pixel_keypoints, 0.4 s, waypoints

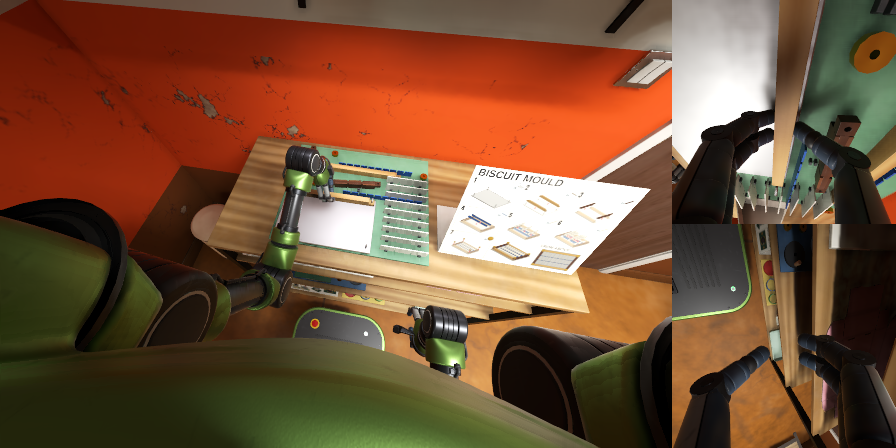R 246 316 718, 7 10 99, 16 -98 8, 31, tips 0 -25 145, 12 24 147, -12 24 147. L -21 -109 823, 25 54 80, 18 -84 51, 17, tips 0 18 145, 12 -16 147, -12 -17 147. Base. Camera 1543, 0 -46 -89

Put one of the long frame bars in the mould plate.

R587668500574659500576631501t500500500i500500500m500500500 L484419501494447504492462497t500503500i500494500m500495500 B500500500
